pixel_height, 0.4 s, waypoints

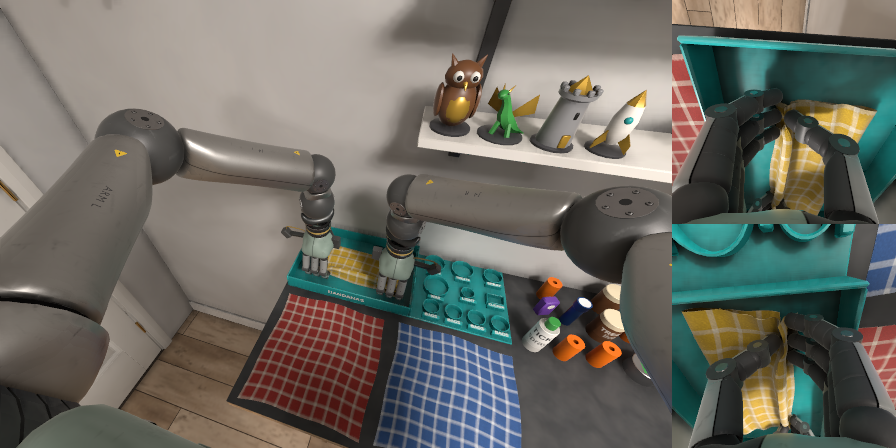R 141 629 426, 0 100 1, -30 1 -95, 6, tips 0 -12 144, 23 10 145, 0 12 145, -23 9 145. L -42 629 490, 0 100 2, 31 -2 95, 2, tips 0 10 143, 23 -11 146, 0 -10 146, -23 -10 146. Base. Camera 651, 0 69 72, 100 0 0

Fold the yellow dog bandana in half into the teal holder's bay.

R390286020500500500494t500514495i500494498m500493498r500492498 L320266020500500500498t500487495i500508498m500508498r500507498 B500500500
